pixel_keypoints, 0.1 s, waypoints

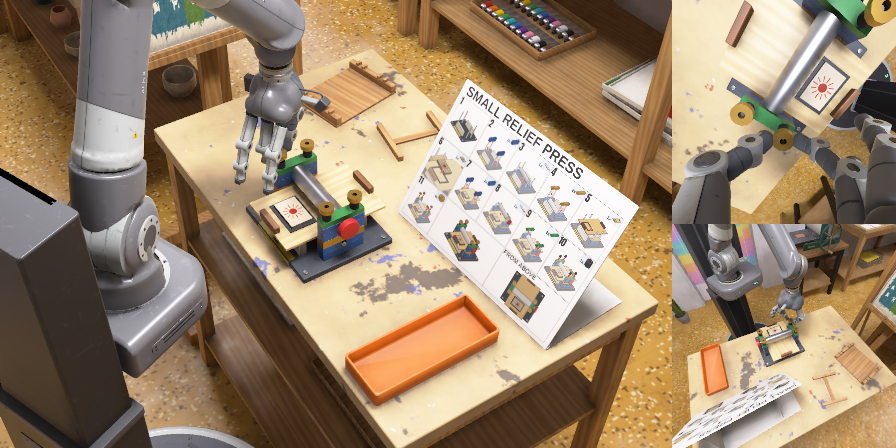R -107 -141 1766, -1 71 71, -45 63 -63, 22, tips 0 -25 175, 30 95 176, 0 21 177, -30 95 176. Base. Camera 1305, 0 -71 -71

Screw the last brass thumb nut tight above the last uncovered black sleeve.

R441312500450378500436399499t500497500i500500500m500502500r500500500 B500500500
